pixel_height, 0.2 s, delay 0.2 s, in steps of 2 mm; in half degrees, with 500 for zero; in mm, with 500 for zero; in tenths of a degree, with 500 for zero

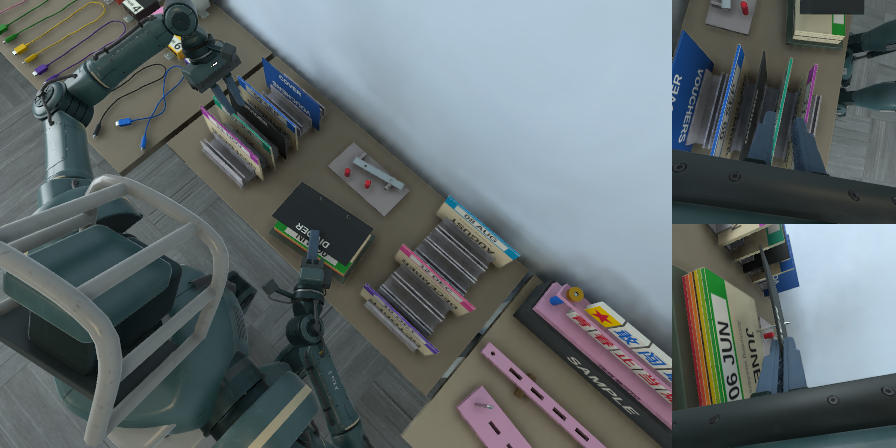R -9 938 292, 7 13 99, 8 -99 12, 2. L -194 859 577, 36 86 -35, -69 0 -72, 20. Base. Camera 1807, 4 95 32, 100 -4 0

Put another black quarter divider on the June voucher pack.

R313237428500500500498 L233103474 B500500500
